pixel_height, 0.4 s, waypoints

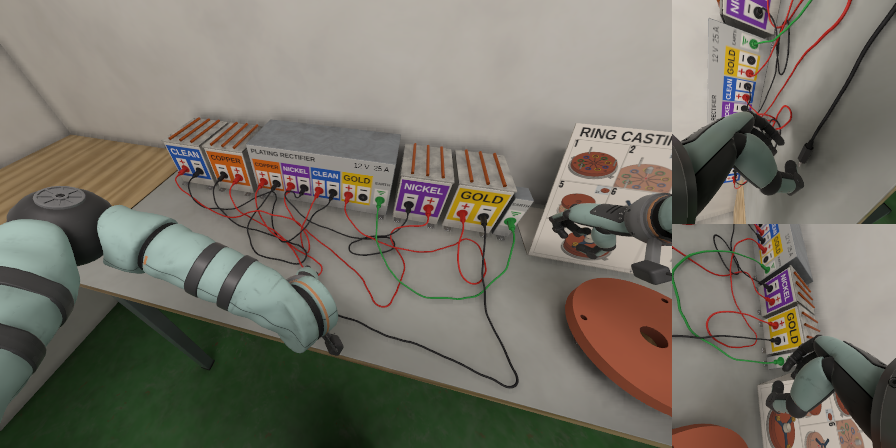R 408 345 287, 28 95 11, -37 0 93, 9, tips 15 24 91, 15 55 91, 6 36 63. L -85 472 259, -45 88 14, -29 0 -96, 15, tips 14 -20 90, 14 -59 92, 6 -36 62. Base. Head 0 34. Camera 505, 0 72 70, 100 0 0

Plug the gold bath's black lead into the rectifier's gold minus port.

R570242160500500500499t500500500i500500500m500500499 L294302000500499500501t500500500i499500500m500500500
